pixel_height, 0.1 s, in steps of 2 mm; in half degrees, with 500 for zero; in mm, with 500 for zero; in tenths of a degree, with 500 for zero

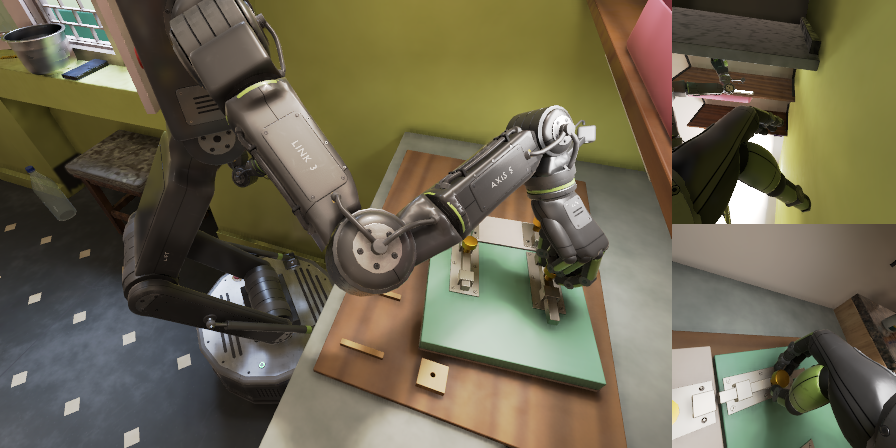R 333 462 342, 0 100 1, 54 1 -84, 18, tips 16 30 124, 24 63 125, 6 64 125, -10 43 56, -22 42 51. L -131 547 919, 47 -73 50, -76 -3 65, 96, tips 15 12 123, 21 -106 124, 4 -106 125, -13 -107 122, -28 -104 102. Base. Camera 1344, -2 72 70, 100 3 0

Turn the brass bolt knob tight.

R554267442500499500485t500504499i500497499m500497499r500500500l501500501 L297130399500500500500 B500500500
